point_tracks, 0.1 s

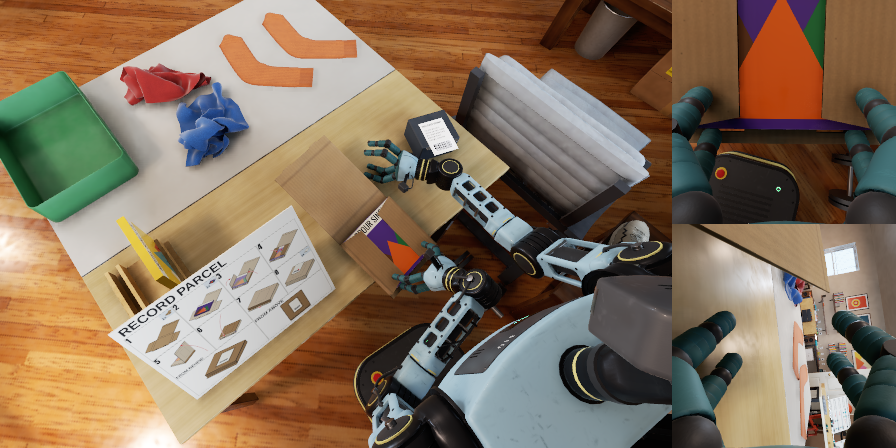R 98 -183 1083, -95 -22 21, -4 -59 -80, 70, tips 19 -43 131, 19 43 131, -19 44 131, -19 -43 131. L 209 110 1006, -46 -13 88, 68 -69 25, 104, tips 19 60 131, 19 -60 131, -19 -60 131, -19 60 131. Base. Camera 1789, 1 -39 -92
0: (410.9, 166.9, 1.057)
1: (368.7, 170.1, 1.119)
2: (369.6, 147.3, 1.047)
3: (0.019, -0.043, 0.131)
4: (0.019, 0.043, 0.131)
5: (-0.019, 0.044, 0.131)
6: (-0.019, -0.043, 0.131)
10: (445.9, 275.8, 0.901)
11: (427.9, 247.9, 1.022)
12: (398.5, 281.3, 0.990)
13: (0.019, 0.060, 0.131)
14: (0.019, -0.060, 0.131)
15: (-0.019, -0.060, 0.131)
16: (-0.019, 0.060, 0.131)
base: (0.000, 0.000, 0.000)

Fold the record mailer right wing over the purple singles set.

0: (409.4, 167.3, 1.057)
1: (367.3, 170.6, 1.119)
2: (368.1, 147.6, 1.047)
5: (-0.019, 0.043, 0.131)
10: (444.3, 275.4, 0.905)
11: (425.1, 250.0, 1.025)
12: (399.3, 279.2, 0.997)
13: (0.018, 0.055, 0.132)
14: (0.019, -0.053, 0.132)
15: (-0.019, -0.059, 0.132)
